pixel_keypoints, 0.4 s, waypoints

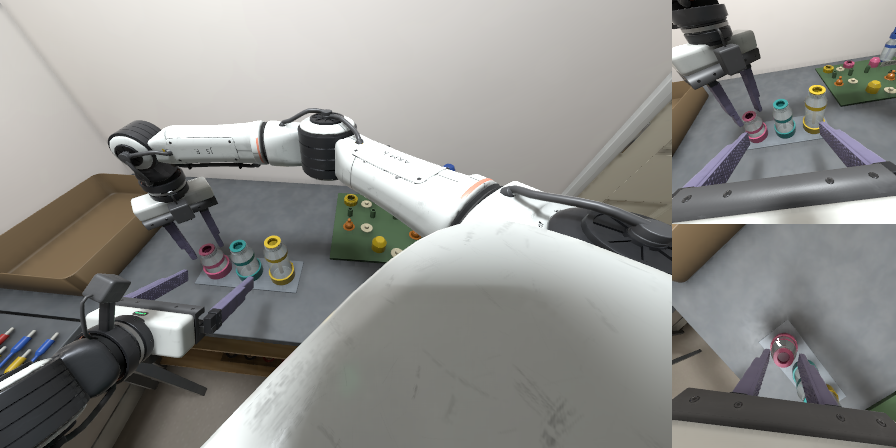R -316 56 544, -1 70 71, 79 -43 44, 51. L -240 113 443, 10 -18 98, 99 8 -8, 128. Base. Head -47 45. Camera 527, 0 -70 -71

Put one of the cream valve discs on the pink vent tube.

R344461461352531466384511468 L327636500 B500500500 E501500
